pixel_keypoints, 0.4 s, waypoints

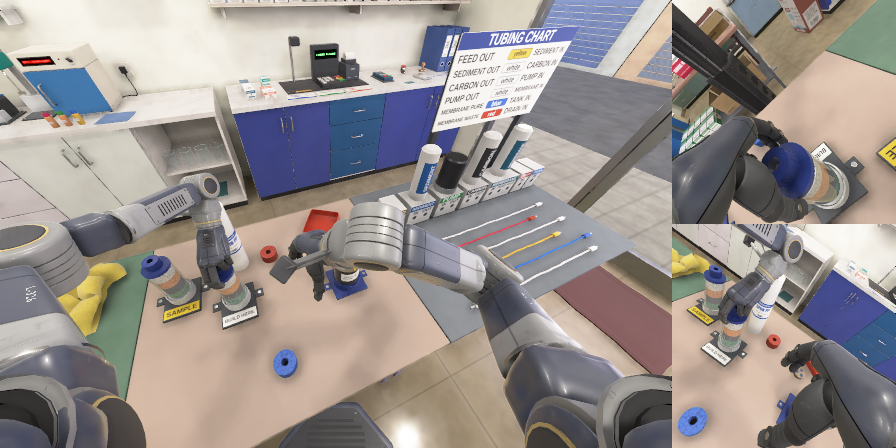R -60 105 457, -16 75 64, -52 -62 59, 83, tips 15 -2 125, 23 96 125, 6 96 125, -10 40 66, -21 39 60. L -329 134 632, 0 70 72, -24 -70 67, 70, tips 15 -4 124, 23 -89 125, 5 -89 125, -10 -43 56, -22 -41 51. Base. Head 0 46. Camera 1592, 0 -70 -72

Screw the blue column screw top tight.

R475512499482607495459547503t500500500i500500500m500500500r500500500l500500499 L364530499371558480395582521t500505500i501495500m501496500r500502507l501502506 B500500500
